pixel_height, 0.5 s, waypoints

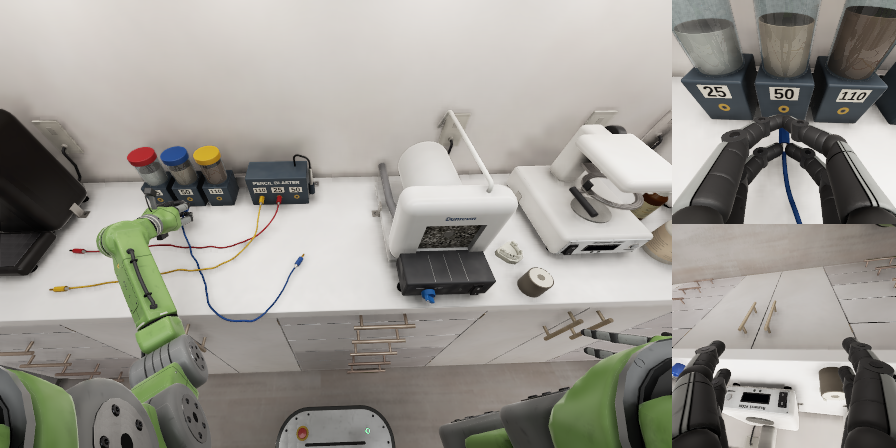R 612 597 161, 15 88 44, -99 13 8, 126, tips 18 -74 147, 18 74 147, -18 74 147, -18 -74 147. L -473 618 559, -3 53 85, 100 0 4, 0, tips 18 3 146, 18 -6 148, -18 -8 146, -18 9 146. Base. Camera 676, 0 78 63, 100 0 0

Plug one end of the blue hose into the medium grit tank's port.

R629343079r500500500 L183202058500501500500t500468477i500547460m500544465r500455465 B500500500
